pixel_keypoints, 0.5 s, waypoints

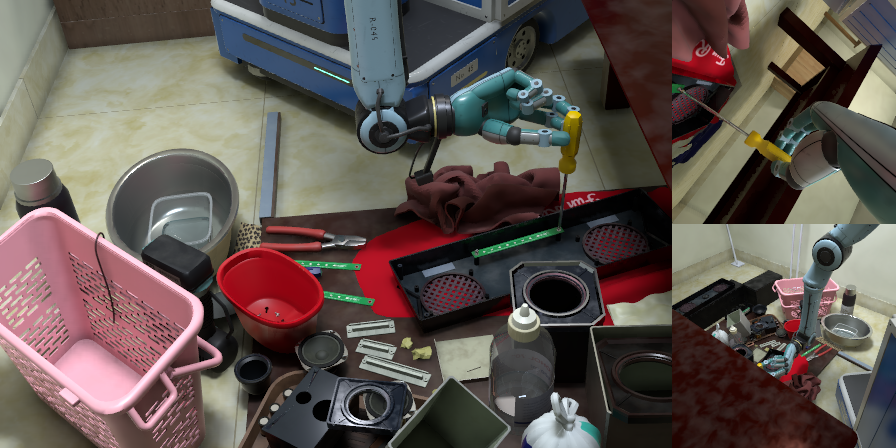R 326 -132 1300, 81 31 -50, 58 -55 60, 16, tips 19 39 148, 28 74 149, 8 73 149, -12 52 66, -26 49 61. Camera 1002, -10 -75 -65

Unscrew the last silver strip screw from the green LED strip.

R673308518720363506732355495t506531488i498485495m498485494r500500500l501499501
